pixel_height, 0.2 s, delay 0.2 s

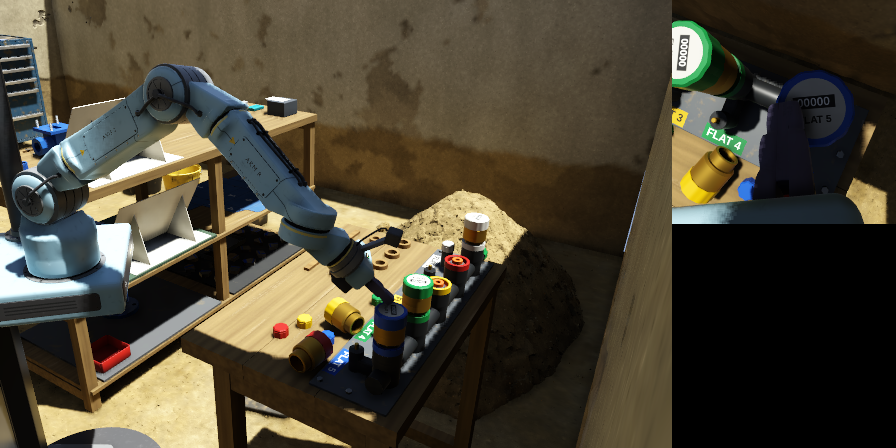R 101 503 823, 71 70 1, 3 -1 -100, 0. Base. Camera 674, 1 41 91, 100 -3 0

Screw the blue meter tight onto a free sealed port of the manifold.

R391303176501499511539 B500500500
